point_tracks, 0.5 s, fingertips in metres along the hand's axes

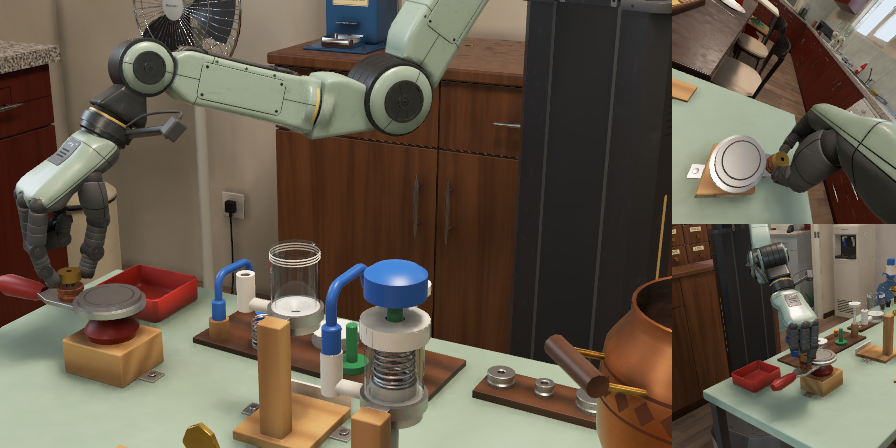R -324 55 1208, 0 95 32, -80 20 -57, 11, tips 18 36 149, 21 79 150, 8 53 84, -14 50 75. Camera 563, 0 -95 -33
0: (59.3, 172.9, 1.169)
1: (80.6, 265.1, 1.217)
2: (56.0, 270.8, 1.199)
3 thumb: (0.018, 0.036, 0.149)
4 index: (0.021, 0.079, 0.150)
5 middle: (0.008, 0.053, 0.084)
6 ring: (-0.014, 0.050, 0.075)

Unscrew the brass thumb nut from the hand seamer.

0: (59.4, 172.8, 1.169)
1: (76.3, 266.1, 1.213)
2: (60.6, 269.8, 1.202)
3 thumb: (0.015, 0.056, 0.144)
4 index: (0.025, 0.060, 0.144)
